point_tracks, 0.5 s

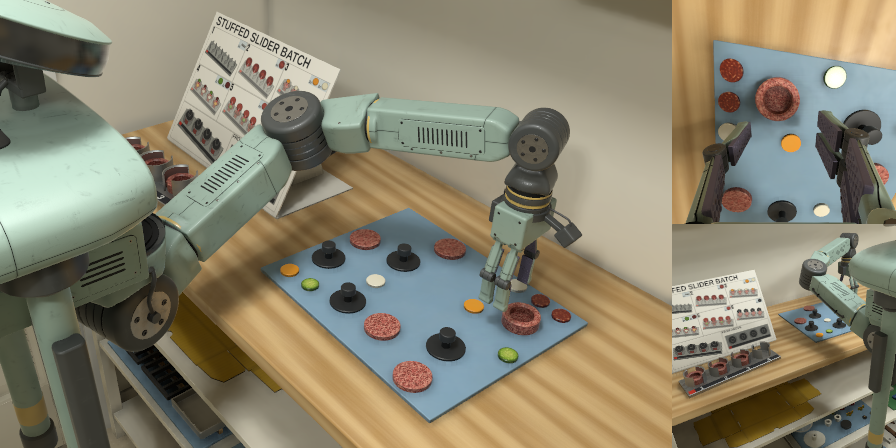R 264 92 1125, -3 84 54, -70 37 -61, 72. Base. Camera 757, 2 -84 -54
0: (522.5, 217.1, 1.060)
1: (525.6, 271.4, 1.153)
2: (491.8, 296.9, 1.096)
base: (0.000, 0.000, 0.000)

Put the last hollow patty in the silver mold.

0: (538.1, 227.3, 1.055)
1: (540.9, 280.6, 1.149)
2: (507.6, 307.1, 1.093)
